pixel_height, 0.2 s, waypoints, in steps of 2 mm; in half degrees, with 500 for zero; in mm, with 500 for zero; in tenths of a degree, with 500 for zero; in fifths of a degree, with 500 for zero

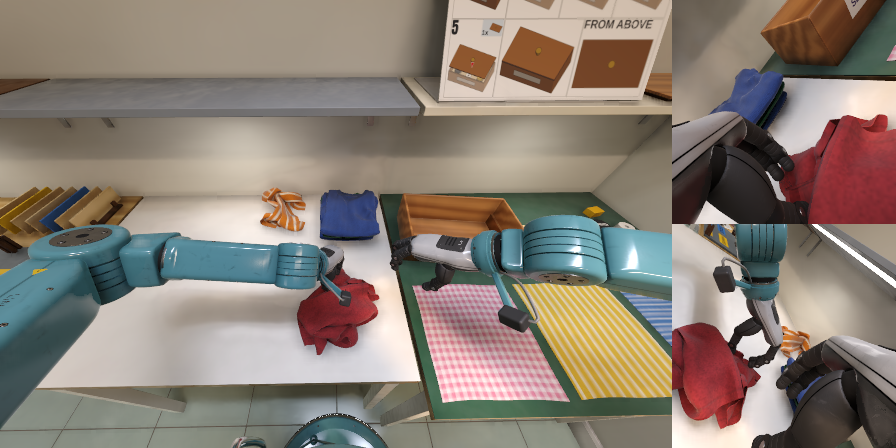R 150 386 236, -14 98 11, -76 -17 62, 52, tips 15 13 124, 21 80 125, 4 81 126. L -11 498 293, 0 100 0, -36 0 -93, 34, tips 15 -22 124, 21 -72 125, 4 -72 125. Base. Head -1 46. Camera 1339, 0 72 70, 100 0 0

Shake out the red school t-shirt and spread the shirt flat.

R411273476500500500499t500500500i500500499m500500500 L330278420500500500492t500496500i500504500m500505500
